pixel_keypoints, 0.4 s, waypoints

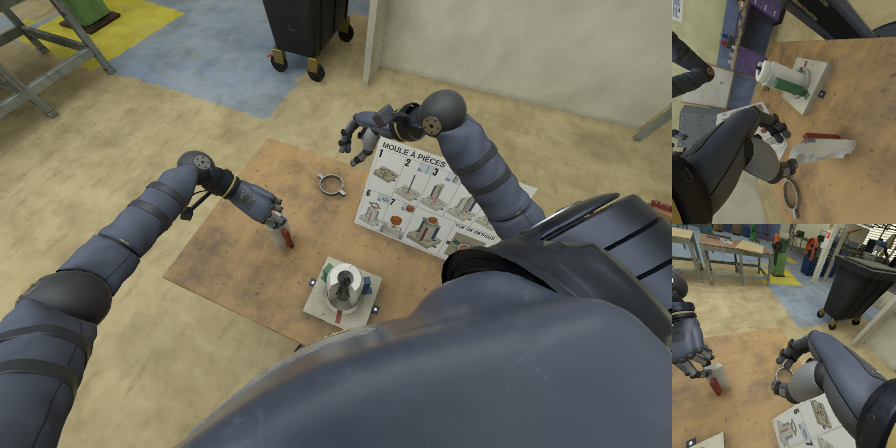R 33 -159 594, -42 53 74, -44 -83 34, 25, tips 15 27 125, 24 67 126, 6 66 125, -10 40 66, -22 39 60. L -173 -22 711, 27 13 95, -77 -56 30, 34, tips 15 -22 124, 24 -71 125, 7 -71 125, -10 -40 66, -22 -39 60. Base. Head -26 62. Camera 801, 0 -47 -88

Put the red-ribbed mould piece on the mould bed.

R541328500519408498508382502t500500500i500500500m500500500r500500500l500500499 L413483538433486530444500534t500500500i500500500r500500500l500500499 E500499
